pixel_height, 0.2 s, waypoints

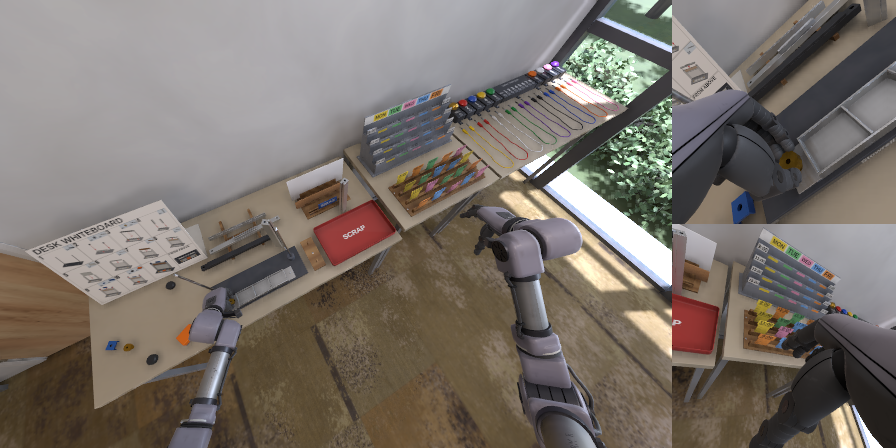R 400 599 277, 0 100 0, 0 0 100, 96, tips 15 -12 123, 26 105 124, 5 106 125, -16 106 122, -40 102 103. L -406 903 125, -1 100 -1, 42 -1 -91, 19, tips 16 -29 124, 22 -64 125, 5 -63 125, -12 -42 56, -28 -40 51. Base. Head 0 63. Camera 950, 0 89 45, 100 0 0

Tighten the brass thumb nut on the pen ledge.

R471231351500500500500t500500500 L230300048501489500501t500501500i500501501m500499501r500500500l500501501 B500500500 E498501
